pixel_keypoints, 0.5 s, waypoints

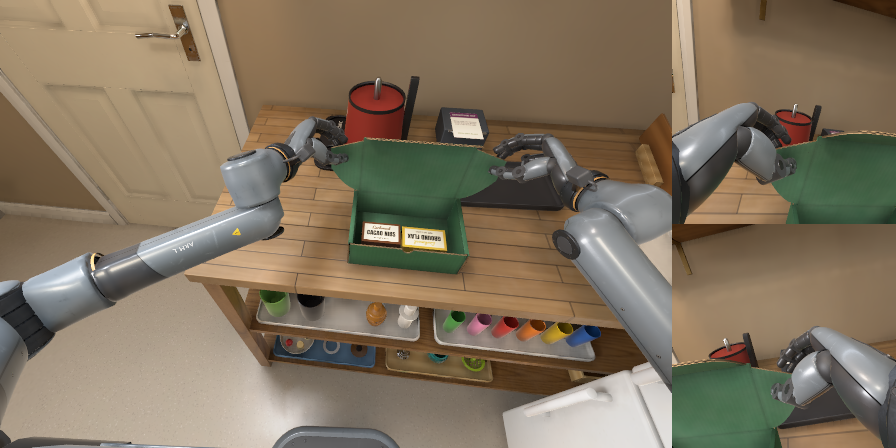R 310 -118 596, -63 -5 78, 43 -85 29, 25, tips 17 27 123, 25 68 124, 6 69 124, -13 40 66. L 9 -148 629, 75 12 65, 16 92 -36, 22, tips 18 -29 123, 25 -67 124, 6 -68 124, -13 -40 66. Base. Head 2 52. Camera 592, 0 -61 -79

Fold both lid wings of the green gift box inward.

R731399512652426509660393512t500499500i500500501m500499500r500500501 L458366510509408507506378510t499504501i500499501m500500501r500500500 B500500500
